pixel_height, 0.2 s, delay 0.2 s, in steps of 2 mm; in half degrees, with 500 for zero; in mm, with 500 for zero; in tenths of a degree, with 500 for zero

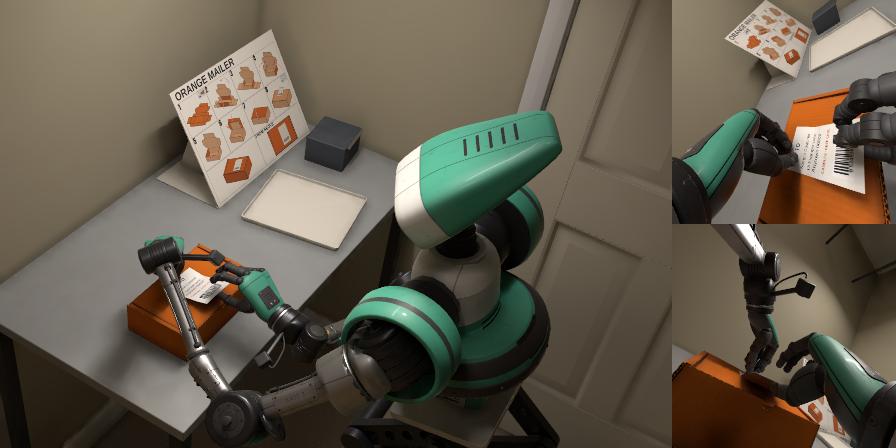R -86 1244 1274, -72 43 55, -33 -90 27, 23, tips 17 26 125, 23 64 125, 6 65 125, -10 40 66, -21 39 60. L -184 1268 1318, 0 99 15, 8 15 -99, 8, tips 21 -34 125, 21 -57 126, 4 -57 126, -12 -57 122, -28 -60 109. Base. Camera 2158, 8 64 77, 99 -12 0

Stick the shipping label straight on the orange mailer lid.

R224287458500500500497t498503499i500500500m500500500l500500500 L172281437500500500504t488505501i500500500m500500500 B500500500
